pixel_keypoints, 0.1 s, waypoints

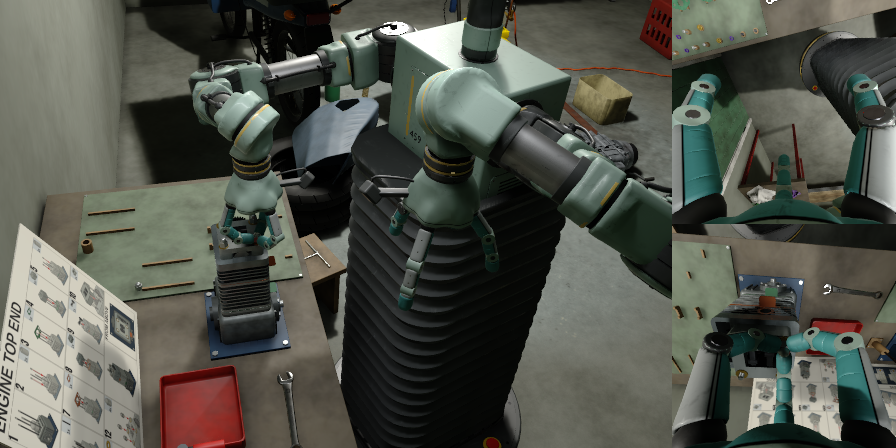R -137 30 1127, -3 77 63, -23 61 -76, 8, tips 0 -12 131, 11 6 132, -10 6 132. L 128 51 868, -3 77 64, -51 -56 65, 142, tips 0 82 147, 71 -41 147, -71 -41 147. Base. Camera 971, 3 -77 -63

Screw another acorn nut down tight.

R417439498422512501419531497t500498500i502501500m498501500 L605447501559503501632611501 B500500500
